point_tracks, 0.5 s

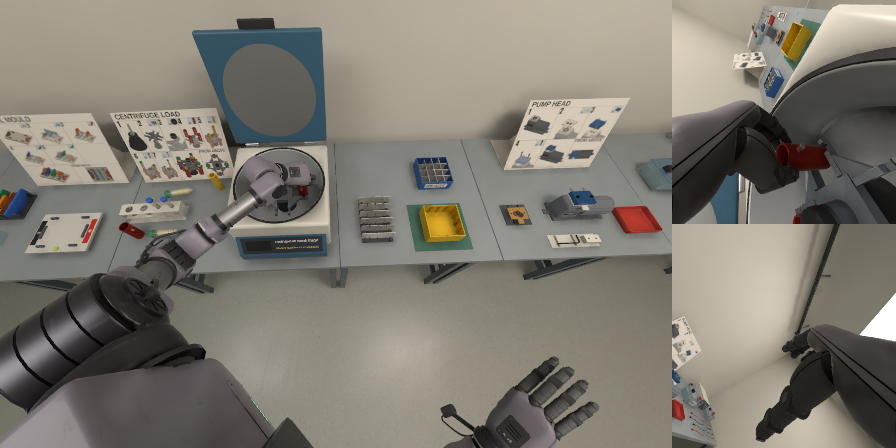R 394 304 449, 90 -21 37, 0 -86 -51, 96, tips 15 -12 123, 26 105 124, 5 106 125, -16 106 122, -40 102 103. L -129 -153 883, -8 -3 100, -99 13 -8, 30, tips 15 -23 124, 22 -68 125, 5 -69 125, -12 -43 56, -28 -40 50. Base. Camera 930, 0 -43 -90
0: (502.7, 416.9, 0.405)
1: (530.7, 399.2, 0.479)
2: (558.5, 367.2, 0.420)
3: (0.015, -0.012, 0.123)
4: (0.026, 0.105, 0.124)
5: (0.005, 0.106, 0.125)
6: (-0.016, 0.106, 0.122)
7: (-0.040, 0.102, 0.103)
10: (297.8, 176.5, 0.763)
11: (293.4, 182.6, 0.881)
12: (307.0, 181.0, 0.885)
13: (0.015, -0.023, 0.124)
14: (0.022, -0.068, 0.125)
15: (0.005, -0.069, 0.125)
16: (-0.012, -0.043, 0.056)
17: (-0.028, -0.040, 0.050)
base: (0.000, 0.000, 0.000)

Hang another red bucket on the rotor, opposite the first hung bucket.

0: (502.8, 416.9, 0.405)
1: (530.9, 399.1, 0.479)
2: (558.6, 367.2, 0.420)
10: (299.8, 184.9, 0.805)
11: (297.2, 189.4, 0.923)
12: (306.4, 188.3, 0.926)
13: (0.020, -0.062, 0.108)
14: (0.020, -0.048, 0.119)
15: (0.005, -0.049, 0.117)
17: (-0.027, -0.040, 0.051)
